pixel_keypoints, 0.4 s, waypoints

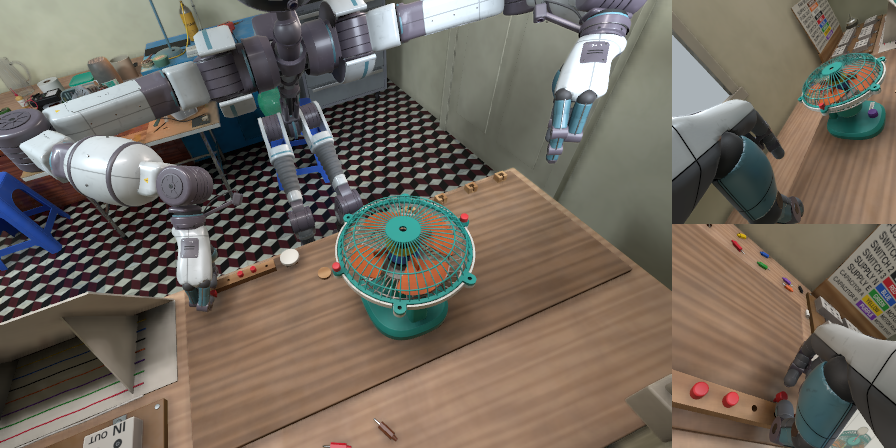R -285 160 758, -4 71 70, 8 70 -71, 10, tips 24 37 133, 26 80 135, 8 54 93. L 392 -147 600, 6 78 63, 43 -58 69, 38, tips 22 -18 153, 22 -98 155, 9 -54 92. Base. Camera 1454, -13 -67 -73

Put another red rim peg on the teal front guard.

R362554504376598500374610506t500503500i500496500m500500500 L741271500715366503715389497t500500500i501500500m500500500 B500500500
